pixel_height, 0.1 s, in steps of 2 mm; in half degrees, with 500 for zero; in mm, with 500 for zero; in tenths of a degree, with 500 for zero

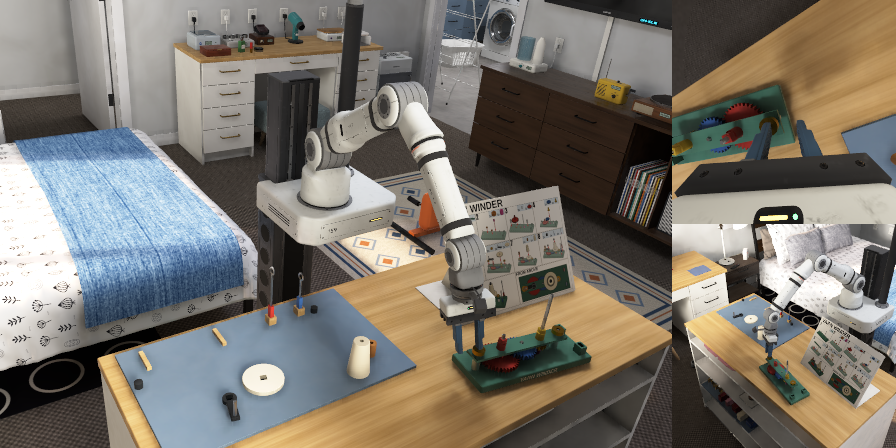R 361 863 1098, 19 98 -12, -96 16 -22, 36. Base. Camera 1811, 4 47 88, 100 -8 0

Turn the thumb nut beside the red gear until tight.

R474346474500500500499 B500500500
